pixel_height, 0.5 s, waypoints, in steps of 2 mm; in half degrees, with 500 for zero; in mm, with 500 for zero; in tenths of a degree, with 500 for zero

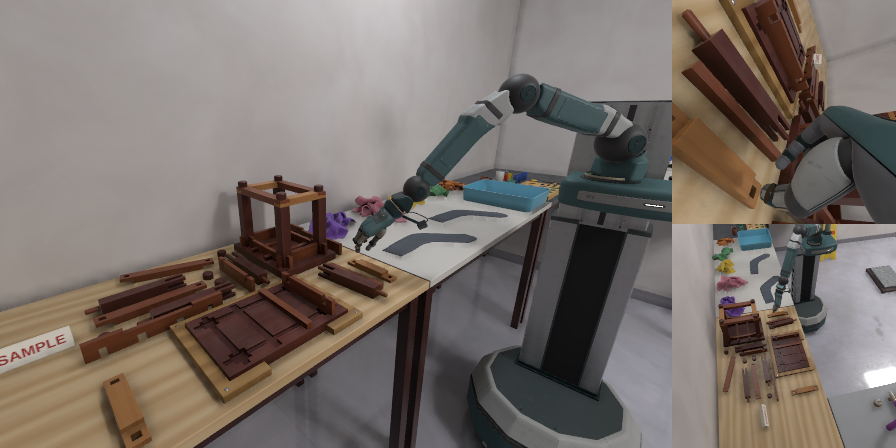R 84 398 912, -28 89 35, -85 -6 -53, 11, tips 15 28 124, 15 65 126, 7 43 75. Base. Camera 1267, 0 33 94, 100 0 0

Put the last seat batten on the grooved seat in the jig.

R358258429521472510501t500500500i500500500m500500500 B500500500
